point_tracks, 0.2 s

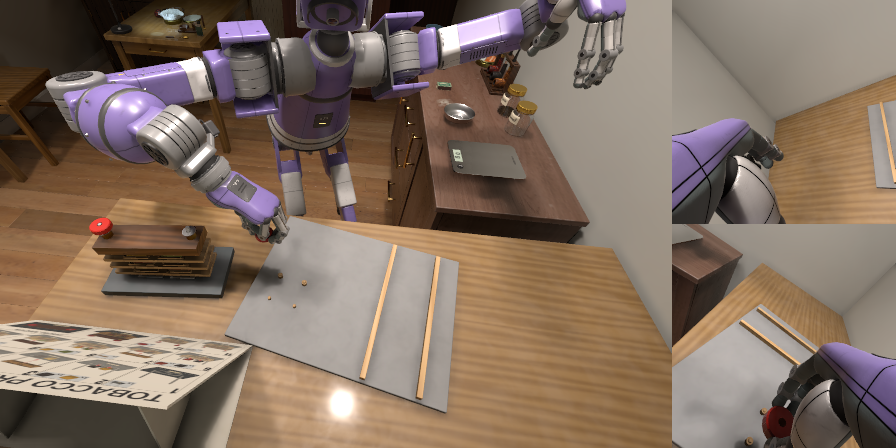R -135 15 601, -4 65 76, 96 22 -14, 26, tips 15 26 124, 24 67 125, 7 67 125, -10 42 57. L 373 -270 540, -4 64 76, -29 -74 61, 96, tips 15 12 123, 21 -106 124, 4 -106 125, -13 -107 122. Base. Camera 1438, 4 -64 -76
0: (252.6, 183.7, 0.509)
1: (251.3, 228.4, 0.604)
2: (274.3, 234.0, 0.597)
3: (0.015, 0.026, 0.124)
4: (0.024, 0.067, 0.125)
5: (0.007, 0.067, 0.125)
6: (-0.010, 0.042, 0.057)
10: (605.1, -25.3, 0.448)
11: (533.2, 48.8, 0.575)
12: (582.6, 78.9, 0.504)
13: (0.015, 0.012, 0.123)
14: (0.021, -0.106, 0.124)
15: (0.004, -0.106, 0.125)
16: (-0.013, -0.107, 0.122)
base: (0.000, 0.000, 0.000)

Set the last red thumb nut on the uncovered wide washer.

0: (219.3, 168.8, 0.482)
1: (226.9, 218.6, 0.576)
2: (243.0, 222.6, 0.572)
3: (0.017, 0.040, 0.121)
4: (0.023, 0.059, 0.123)
5: (0.006, 0.059, 0.122)
6: (-0.010, 0.042, 0.056)
10: (605.0, -25.4, 0.448)
11: (533.1, 48.7, 0.575)
12: (582.5, 78.8, 0.504)
